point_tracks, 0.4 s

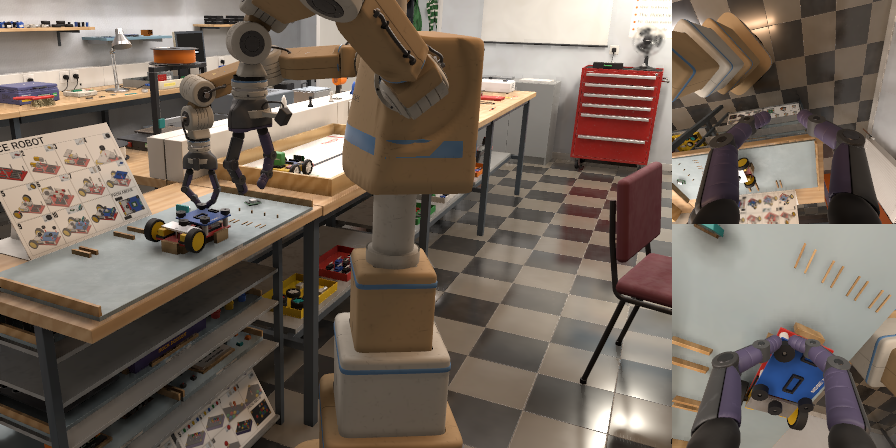R -364 -56 1739, -1 95 33, 100 4 -8, 6, tips 0 -11 142, 0 12 145. L -146 -71 1107, -2 95 32, -57 25 -78, 31, tips 0 24 146, 0 -23 147. Base. Camera 588, 2 -95 -32
0: (199.0, 159.5, 1.699)
1: (196.8, 202.3, 1.740)
2: (206.3, 202.7, 1.738)
3: (0.000, -0.011, 0.142)
4: (0.000, 0.012, 0.145)
10: (249.3, 112.8, 1.069)
11: (241.1, 185.0, 1.088)
12: (260.8, 179.1, 1.127)
13: (0.000, 0.024, 0.146)
14: (0.000, -0.023, 0.147)
base: (0.000, 0.000, 0.000)

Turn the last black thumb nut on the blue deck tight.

0: (198.1, 159.9, 1.691)
1: (198.5, 202.4, 1.736)
2: (202.3, 204.1, 1.722)
3: (0.000, 0.001, 0.137)
4: (0.000, -0.011, 0.132)
10: (249.3, 113.2, 1.068)
11: (241.1, 185.5, 1.086)
12: (260.9, 179.5, 1.126)
14: (0.000, -0.024, 0.147)
